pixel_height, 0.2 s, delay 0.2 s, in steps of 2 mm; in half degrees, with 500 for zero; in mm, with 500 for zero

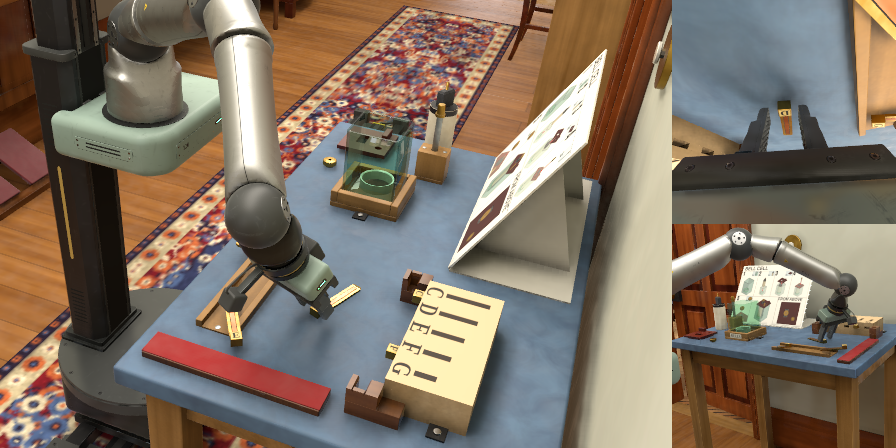R 18 667 824, 34 86 37, -74 1 67, 32. Camera 1493, 4 54 84, 100 -7 0

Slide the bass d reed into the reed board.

R313307408500500500500
